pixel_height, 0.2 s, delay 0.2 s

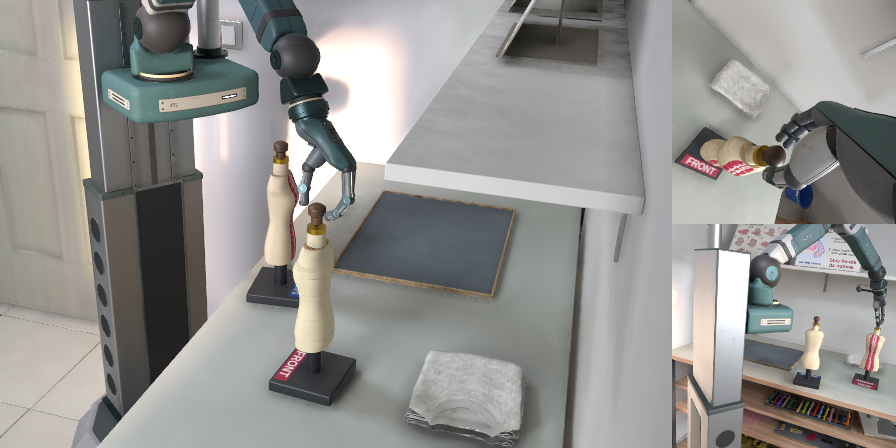R -12 522 1202, -28 95 -11, 82 17 -55, 39, tips 15 20 125, 24 74 125, 6 74 126. Base. Camera 861, 1 42 91, 100 -3 0

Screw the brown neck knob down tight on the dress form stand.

R318204338493409544501t500499500m500500500 B500500500
